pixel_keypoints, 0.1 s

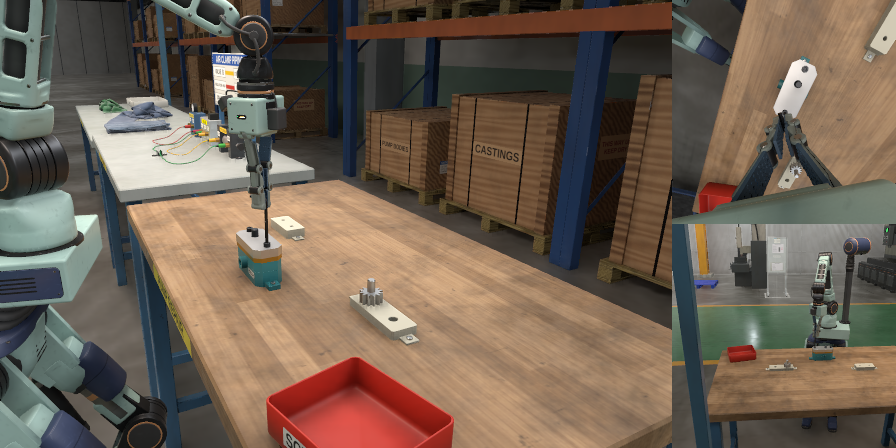R -138 -48 971, 0 95 31, 41 -29 87, 5. Base. Camera 431, 0 -95 -31

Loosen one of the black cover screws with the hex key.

R421359498421458500427455495 B500500500
